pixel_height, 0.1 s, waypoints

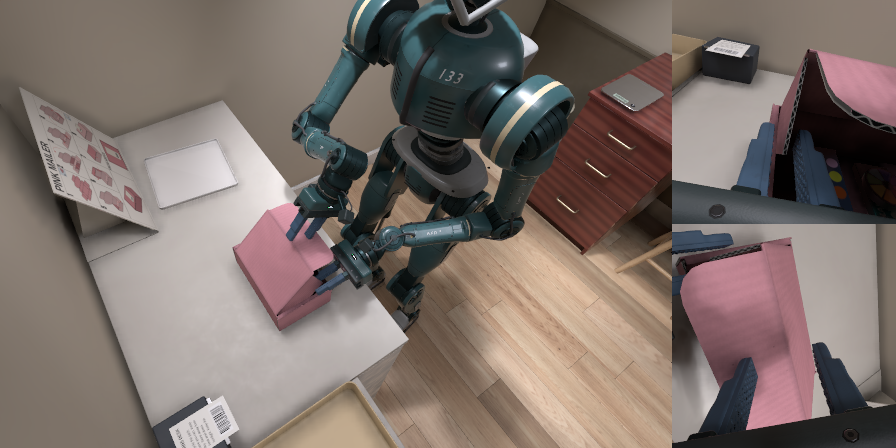R -40 774 521, -47 83 -30, -68 -56 -47, 48. L 2 870 439, -82 18 -54, -54 3 84, 18. Base. Camera 977, 4 81 58, 100 -5 0

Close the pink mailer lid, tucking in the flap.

R300233203500500500501 L325280111499501499500 B500500500
